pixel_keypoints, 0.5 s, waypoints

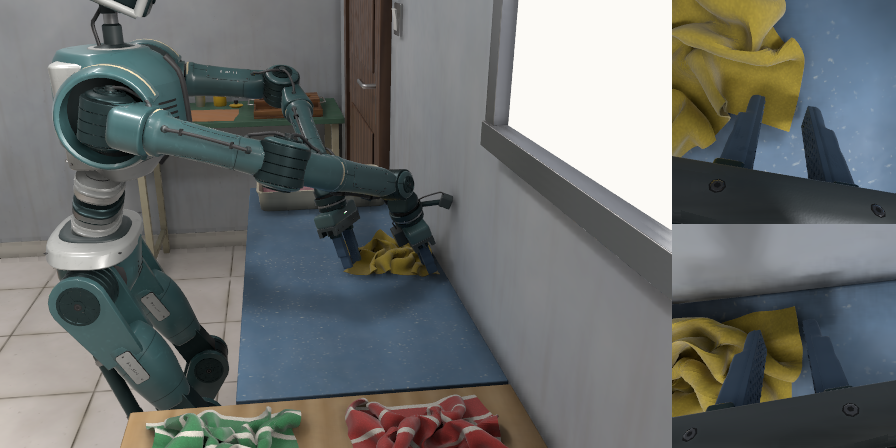R 199 84 1417, 38 79 48, 22 43 -88, 31. L 33 77 1434, 32 93 20, -46 33 -82, 31. Base. Camera 1428, -2 -93 -37

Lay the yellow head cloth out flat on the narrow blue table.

R572502511586560507593574513 L499486510512567512520556507 B500500500
